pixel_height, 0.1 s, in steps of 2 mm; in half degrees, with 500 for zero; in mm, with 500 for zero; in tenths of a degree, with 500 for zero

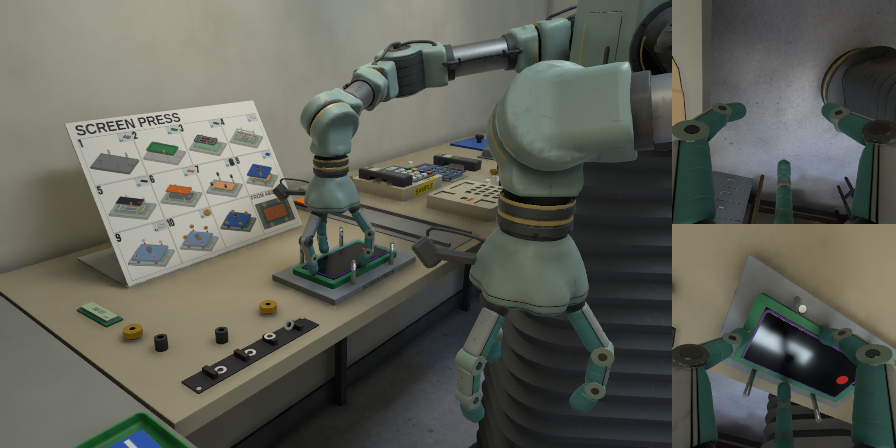R -3 386 908, 3 100 -1, 65 -1 76, 88, tips 0 -52 147, 45 26 147, -45 26 147. L 165 309 433, 1 100 -1, -12 1 99, 95, tips 0 55 146, 48 -28 146, -48 -27 147. Base. Camera 1229, 0 34 94, 100 0 0

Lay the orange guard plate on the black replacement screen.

R332233441500500500501t500500500i500500500m500501500 L514381460500500500501t500500500i500500500m500500500 B500500500
